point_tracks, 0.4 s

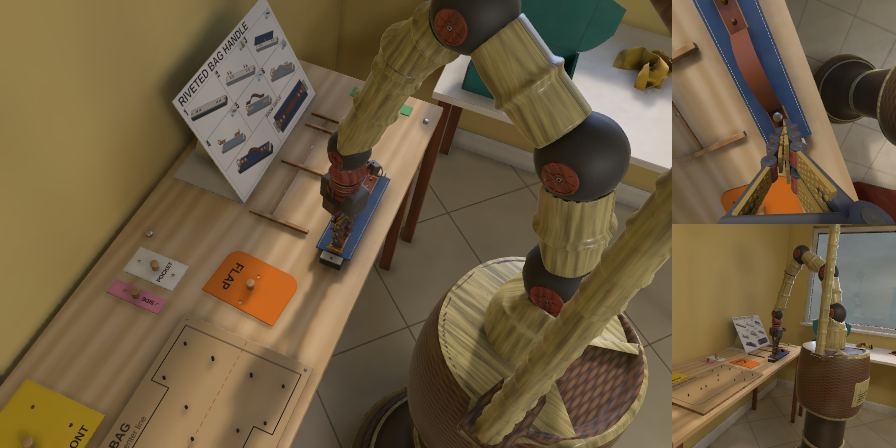R 7 24 1354, -6 58 81, 72 59 -37, 0. Base. Camera 1172, 7 -58 -81
0: (342.2, 200.3, 1.257)
1: (334.8, 231.2, 1.358)
2: (341.4, 236.6, 1.351)
base: (0.000, 0.000, 0.000)

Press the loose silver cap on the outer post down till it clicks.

0: (342.6, 204.2, 1.266)
1: (335.3, 234.6, 1.367)
2: (341.8, 240.0, 1.360)
